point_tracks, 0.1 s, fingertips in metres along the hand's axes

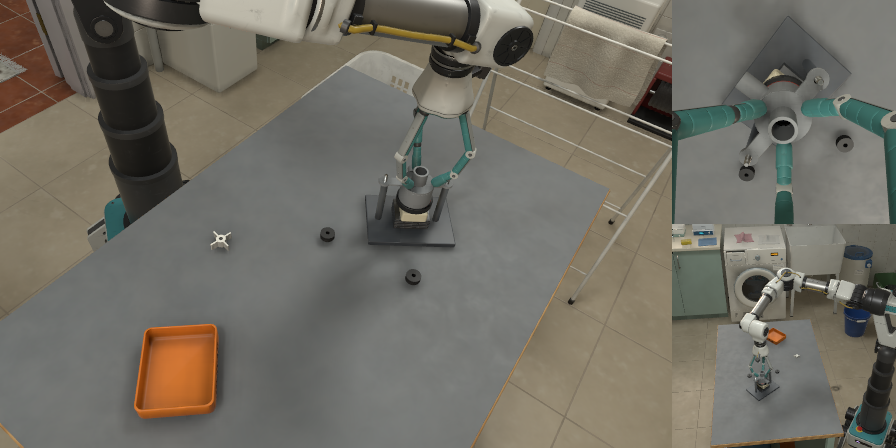R 137 -78 849, -7 64 76, 17 76 -63, 35, tips 0 -24 200, 21 12 199, -21 12 199. Base. Camera 706, 7 -64 -76
0: (436.1, 115.1, 0.757)
1: (415.3, 162.9, 0.866)
2: (424.8, 187.0, 0.831)
3 thumb: (0.000, -0.024, 0.200)
4 index: (0.021, 0.012, 0.199)
5 middle: (-0.021, 0.012, 0.199)
base: (0.000, 0.000, 0.000)

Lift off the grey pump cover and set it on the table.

0: (436.1, 115.0, 0.757)
1: (416.0, 164.6, 0.864)
2: (424.1, 185.1, 0.834)
3 thumb: (0.000, -0.020, 0.200)
4 index: (0.017, 0.010, 0.199)
5 middle: (-0.018, 0.010, 0.199)
